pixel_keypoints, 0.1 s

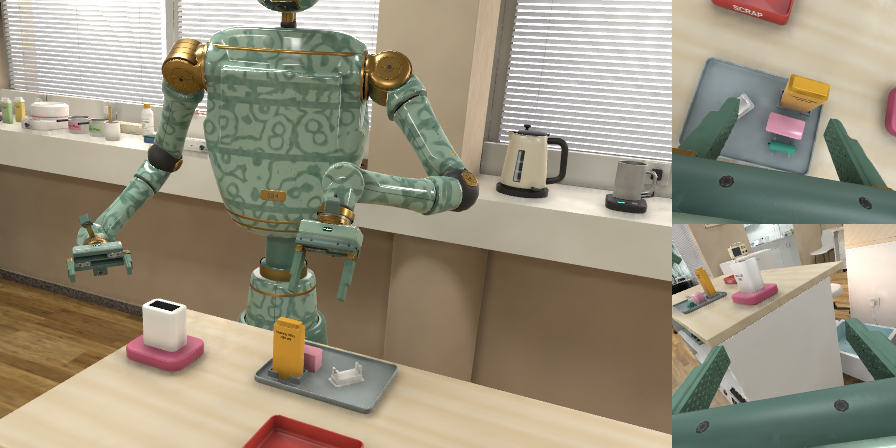R -538 111 1354, 41 35 -85, -91 11 -39, 110. L -33 117 1047, -23 92 -30, -94 -13 32, 81. Base. Camera 563, 6 -96 -28

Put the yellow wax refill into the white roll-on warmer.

R263540500 L483498478441586489493602485 B500500500
